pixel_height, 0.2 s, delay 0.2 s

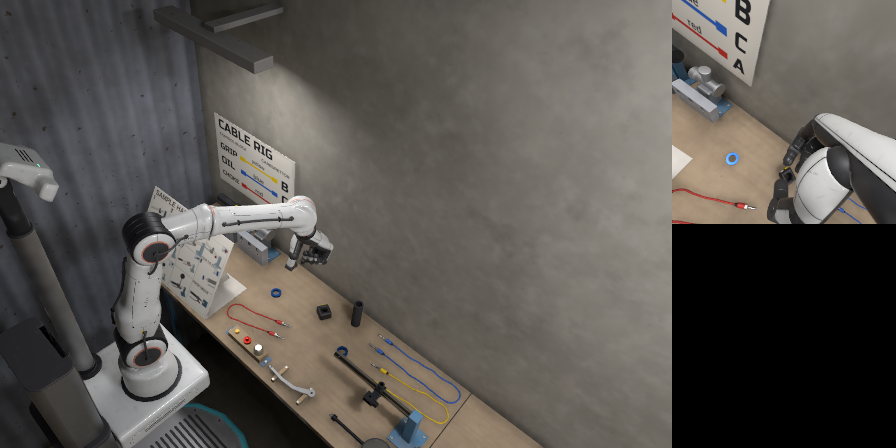R -29 1210 1104, -25 95 -20, 58 31 75, 13, tips 24 42 155, 25 90 157, 9 62 105, -14 57 94, -31 55 85. Base. Camera 1439, 5 68 74, 100 -8 0

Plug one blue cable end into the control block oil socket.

R323285197506501494498t500501499i500497499m499500500r499500500l501500500 B500500500
